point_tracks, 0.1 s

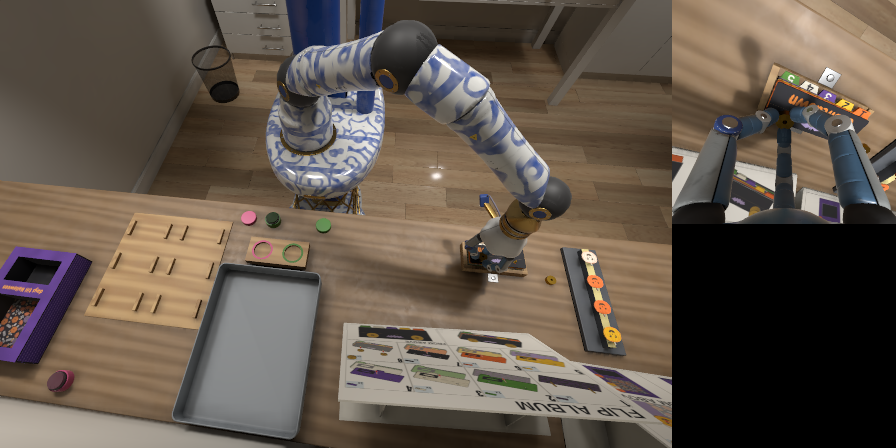R 353 77 737, 2 48 88, 97 20 -13, 16, tips 0 -15 146, 15 8 146, -14 8 146. Base. Camera 746, -2 -48 -88
0: (506.0, 232.7, 0.631)
1: (474.5, 253.6, 0.739)
2: (490.1, 256.8, 0.734)
3: (0.000, -0.015, 0.146)
4: (0.015, 0.008, 0.146)
5: (-0.014, 0.008, 0.146)
base: (0.000, 0.000, 0.000)

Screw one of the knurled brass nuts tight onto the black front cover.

0: (506.1, 232.3, 0.631)
1: (478.3, 252.4, 0.740)
2: (486.7, 257.5, 0.733)
3: (0.000, -0.009, 0.144)
4: (0.006, 0.004, 0.142)
5: (-0.006, 0.004, 0.142)
